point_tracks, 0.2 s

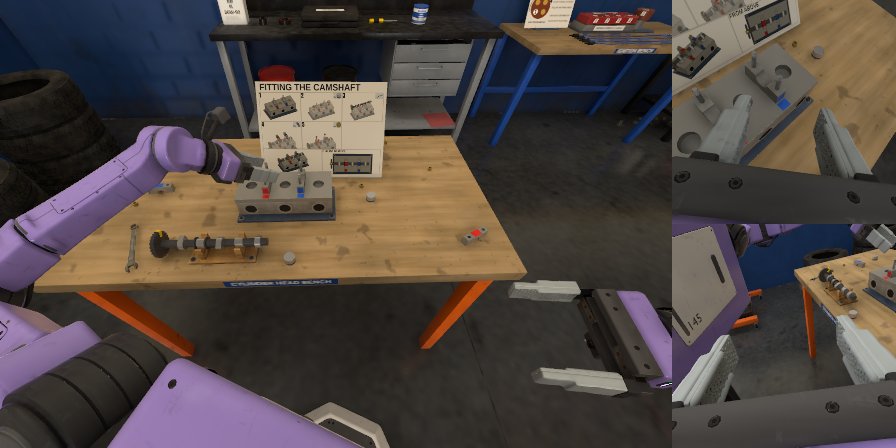R 247 131 333, -98 0 22, 14 -76 63, 94. L -171 -132 642, 63 1 78, 63 58 -52, 61. Base. Head 22 50. Camera 618, 0 -65 -76
0: (651.0, 336.8, 0.306)
1: (549.2, 379.9, 0.297)
2: (518.8, 286.5, 0.369)
10: (215.5, 158.3, 0.549)
11: (272.6, 176.4, 0.621)
12: (256.0, 160.7, 0.663)
base: (0.000, 0.000, 0.000)
head: (0.375, 0.869)

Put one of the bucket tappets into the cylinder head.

0: (651.4, 337.2, 0.306)
1: (549.4, 380.3, 0.296)
2: (518.9, 286.7, 0.368)
10: (235.5, 186.3, 0.568)
11: (285.5, 204.0, 0.648)
12: (269.5, 188.4, 0.685)
